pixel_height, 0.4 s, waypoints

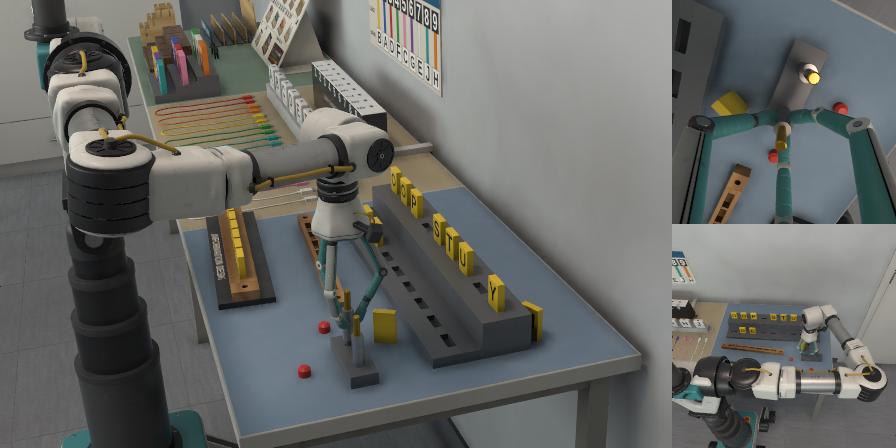R -28 743 1274, 1 100 0, -99 1 -13, 13, tips 0 -14 200, 11 6 200, -11 6 200. Base. Camera 813, -3 42 91, 100 6 0

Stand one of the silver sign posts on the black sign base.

R330272123500491500488t500508498i487494495m514492494 B500500500
